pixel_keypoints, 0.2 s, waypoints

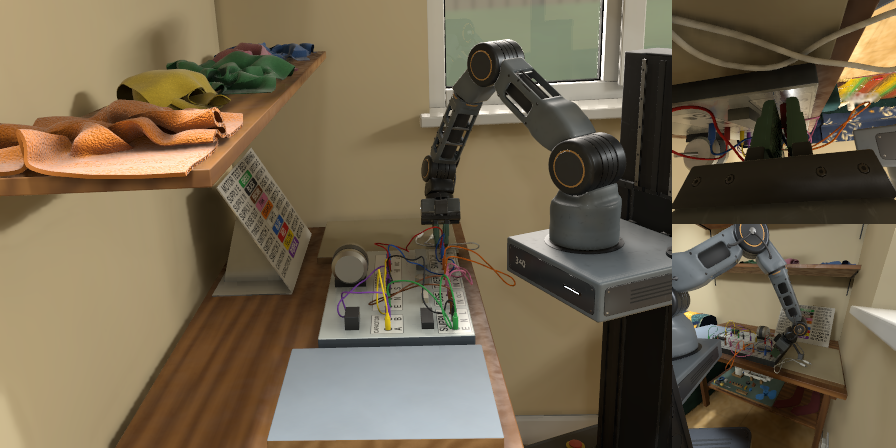R 261 43 1821, 0 96 -27, 100 -2 -8, 10. Base. Camera 676, -6 -95 -31

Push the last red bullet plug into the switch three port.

R602461501600529501608529501 B500500500
